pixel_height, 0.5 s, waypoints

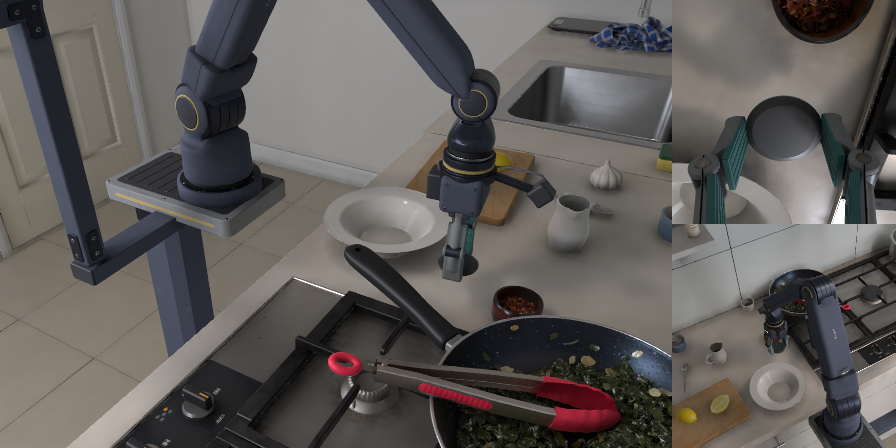R 160 466 667, 1 100 0, -39 0 -92, 53. Camera 526, -1 52 85, 100 1 0

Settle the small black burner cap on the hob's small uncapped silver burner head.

R437223150500477501491
